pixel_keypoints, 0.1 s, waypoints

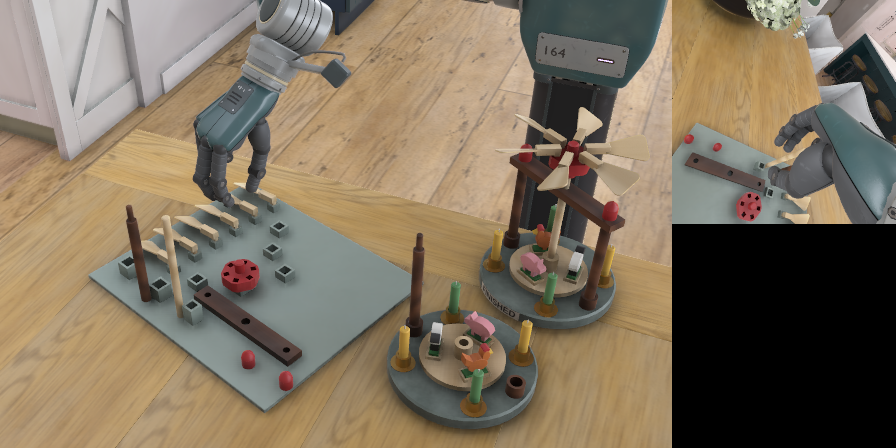R -124 -44 1071, -3 80 60, -75 38 -54, 26, tips 15 26 124, 23 67 125, 6 67 125, -10 40 66, -21 39 60. Base. Camera 869, 0 -79 -62

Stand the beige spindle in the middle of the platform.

R323337522351453518313464525t500500500i500500500m500500500r500500499l500500500 B500500500
